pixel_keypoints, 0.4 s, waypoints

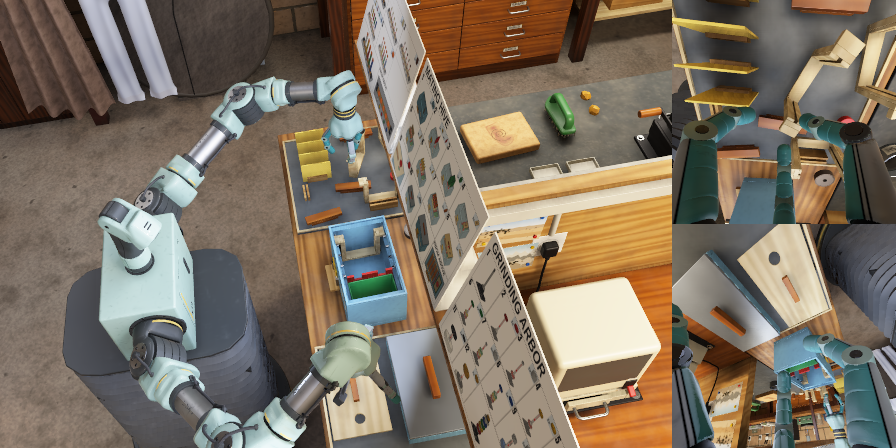R 53 280 1409, 14 27 95, -64 -71 29, 101, tips 0 -109 130, 29 16 146, -29 17 147. L 33 -206 1912, 6 60 80, 70 -59 39, 52, tips 0 28 146, 38 -22 147, -25 -14 147. Base. Camera 1527, -7 -60 -80

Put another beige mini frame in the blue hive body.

R518691500542730501507667499t500500500i500500500m500500500 L508354509518389508504408510t500499500i500500500m500500500 B500500500
